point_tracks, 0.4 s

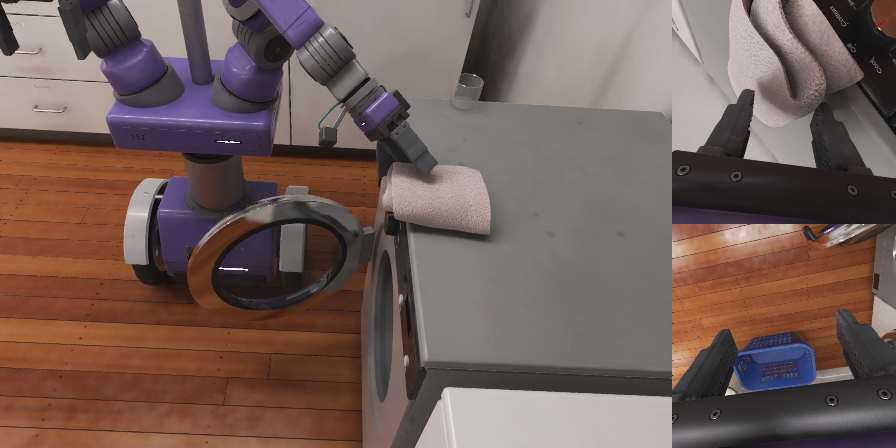R -419 -257 683, -5 68 73, 100 5 2, 94. L 133 -96 761, 66 72 19, -18 -9 98, 55. Camera 1383, 5 -68 -73
0: (6.5, -46.5, 0.596)
1: (4.3, 42.5, 0.682)
2: (84.3, 47.1, 0.684)
10: (369.2, 105.9, 0.739)
11: (410.2, 164.2, 0.798)
12: (426.4, 162.6, 0.724)

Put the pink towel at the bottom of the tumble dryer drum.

0: (6.4, -46.4, 0.596)
1: (4.2, 42.6, 0.682)
2: (84.2, 47.3, 0.684)
10: (369.5, 105.7, 0.740)
11: (414.4, 163.6, 0.779)
12: (422.1, 162.8, 0.744)
